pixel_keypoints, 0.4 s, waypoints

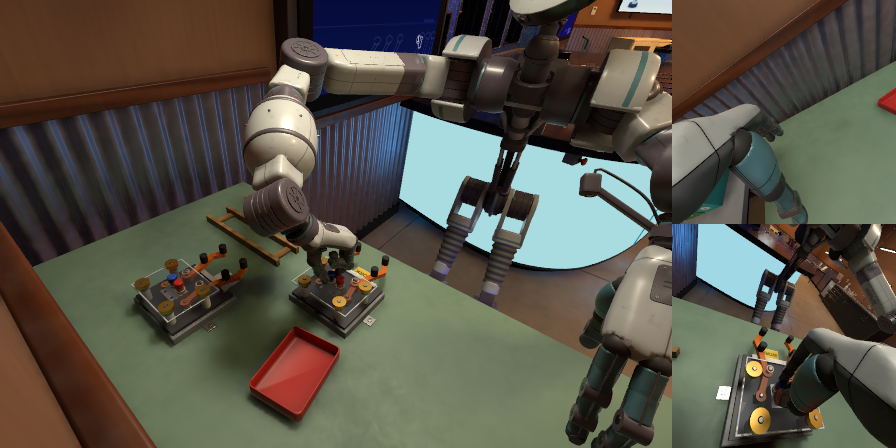R -8 113 754, -1 81 58, 89 -26 37, 3, tips 22 41 153, 25 73 155, 9 56 79. L 297 182 393, -5 83 56, 55 -45 71, 119, tips 21 14 152, 30 -130 154, 6 -130 154. Base. Camera 600, 4 -83 -56

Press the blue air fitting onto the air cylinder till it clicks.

R495510499493575501499571497t504531487i506467484m500500499 L809627497i500500500m500500500 B500500500
